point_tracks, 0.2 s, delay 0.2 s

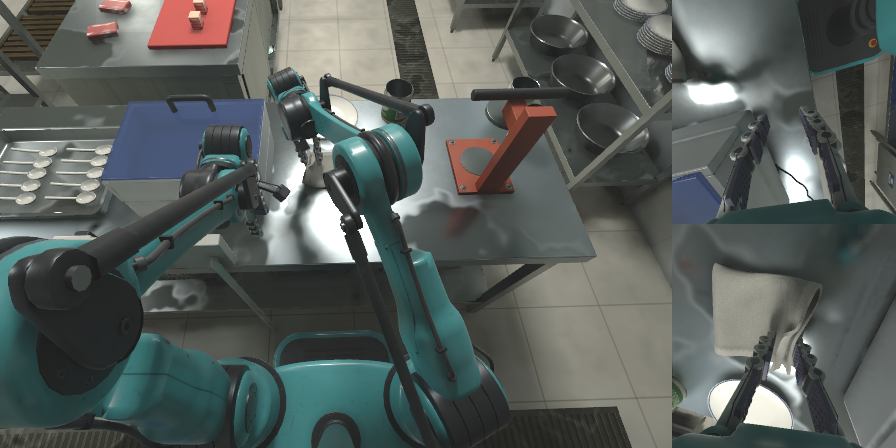R -69 -189 952, 17 46 87, -98 7 16, 26. L -182 -10 770, -1 47 88, -3 88 -47, 47. Camera 798, 0 -47 -88
0: (300.4, 129.0, 0.848)
1: (318.9, 157.6, 0.949)
2: (303.7, 159.1, 0.956)
10: (245.8, 190.6, 0.664)
11: (255.7, 231.5, 0.754)
12: (259.8, 206.8, 0.785)

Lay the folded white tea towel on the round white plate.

0: (298.3, 120.1, 0.811)
1: (322.0, 151.6, 0.909)
2: (296.1, 151.3, 0.924)
10: (245.8, 190.6, 0.664)
11: (255.7, 231.6, 0.754)
12: (259.7, 206.8, 0.785)
